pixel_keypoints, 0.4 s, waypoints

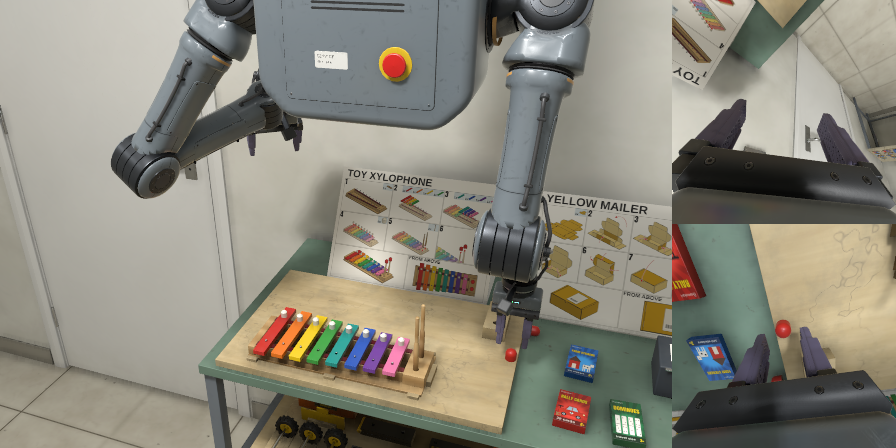R 374 242 1414, 2 89 46, -93 -15 33, 42. L -145 -183 1564, -9 57 82, -97 13 -20, 94. Base. Camera 944, -3 -89 -46

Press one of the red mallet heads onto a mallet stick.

R679621512678692516667688507 L439328500 B500500500
